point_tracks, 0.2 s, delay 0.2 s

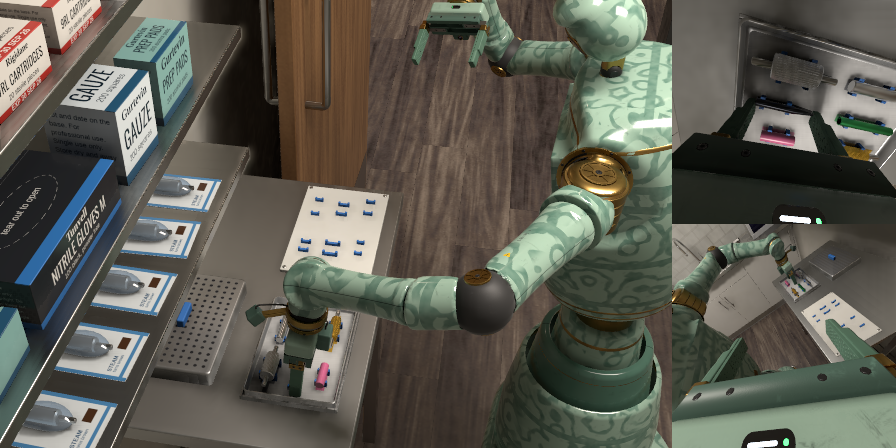R 213 -325 1759, -32 89 -33, -86 -13 49, 110. L -61 254 1546, -9 77 63, 17 -61 78, 75. Camera 1189, 0 -77 -63
0: (460.2, 8.3, 1.799)
1: (474.6, 59.0, 1.728)
2: (413.5, 56.3, 1.791)
10: (304.7, 321.3, 1.471)
11: (305.2, 350.6, 1.583)
12: (293.9, 390.9, 1.509)

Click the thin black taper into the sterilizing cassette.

0: (460.4, 8.4, 1.800)
1: (474.8, 59.0, 1.728)
2: (413.7, 56.3, 1.792)
10: (305.1, 321.5, 1.473)
11: (306.3, 348.3, 1.590)
12: (293.3, 394.7, 1.504)
